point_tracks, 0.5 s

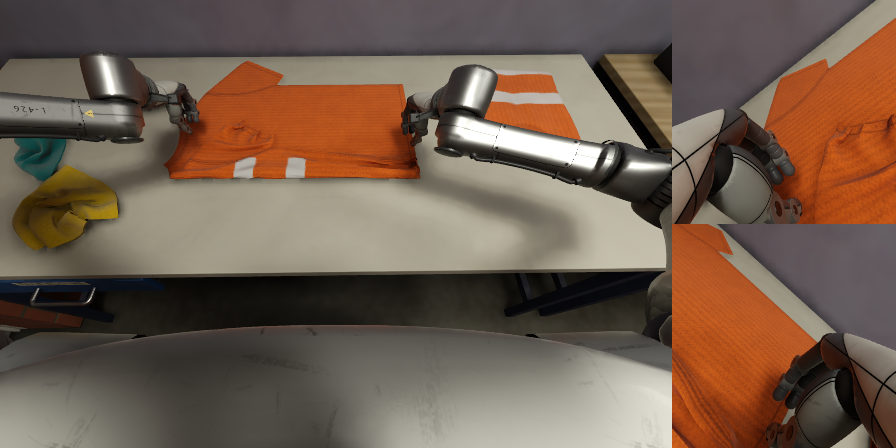R 190 -224 710, 0 45 89, -19 -88 44, 23, tips 16 32 134, 24 71 135, 6 72 135, -12 72 131. L -375 -257 722, 0 44 90, 0 90 -44, 23, tips 16 -33 133, 25 -72 135, 7 -72 135, -11 -72 131. Base. Head 0 62. Camera 1429, 0 -47 -89
0: (423.6, 93.8, 0.603)
1: (412.9, 140.9, 0.701)
2: (407.7, 128.3, 0.720)
3: (0.016, 0.032, 0.134)
4: (0.024, 0.071, 0.135)
5: (0.006, 0.072, 0.135)
6: (-0.012, 0.072, 0.131)
10: (163.9, 81.2, 0.614)
11: (187.3, 129.3, 0.712)
12: (191.2, 116.9, 0.731)
13: (0.016, -0.033, 0.133)
14: (0.025, -0.072, 0.135)
15: (0.007, -0.072, 0.135)
16: (-0.011, -0.072, 0.131)
base: (0.000, 0.000, 0.000)
head: (-0.002, 1.083)

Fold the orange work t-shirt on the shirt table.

0: (421.8, 107.6, 0.603)
1: (411.9, 152.5, 0.701)
2: (406.0, 141.6, 0.718)
3: (0.016, 0.039, 0.132)
4: (0.024, 0.068, 0.135)
5: (0.006, 0.070, 0.135)
6: (-0.012, 0.069, 0.131)
10: (151.6, 102.2, 0.601)
11: (176.7, 148.3, 0.699)
12: (181.0, 136.7, 0.717)
13: (0.016, -0.035, 0.134)
14: (0.025, -0.068, 0.135)
15: (0.007, -0.069, 0.135)
16: (-0.011, -0.068, 0.131)
